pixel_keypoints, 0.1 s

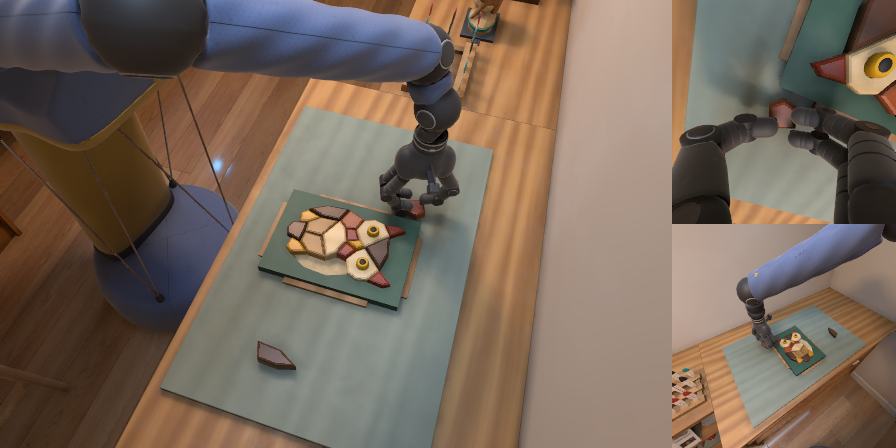R 163 -43 1060, -1 56 83, -100 1 -2, 12, tips 0 -18 155, 15 17 157, -15 16 157. Base. Camera 893, 0 -56 -83

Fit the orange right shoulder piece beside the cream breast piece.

R586410500588467500567467500t500494504i500506503m500507503 B500500500
